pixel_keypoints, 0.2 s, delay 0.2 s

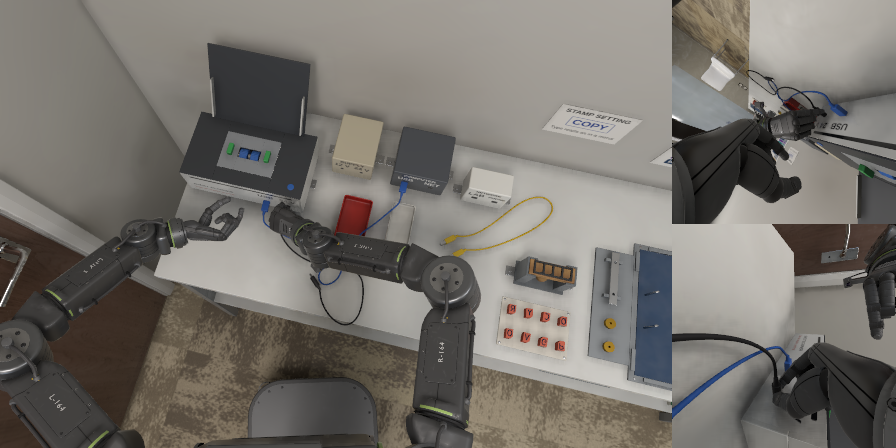R -121 -27 1180, 4 -45 89, -99 -10 -1, 0, tips 11 32 103, 14 49 106, 6 38 52, -8 36 47, -18 35 43. L -226 -38 1054, 60 -77 23, -73 -64 -23, 14, tips 13 -21 104, 13 -58 106, 5 -36 62, -8 -34 55, -18 -33 50. Base. Camera 1159, 1 -31 -95

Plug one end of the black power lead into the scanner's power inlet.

R448516504455481503447479501t500523489i504473486m500500500r500500500l500500500 L361535501391465501403480501t500500500i500500500m500500500r500500499l500500499 B500500500
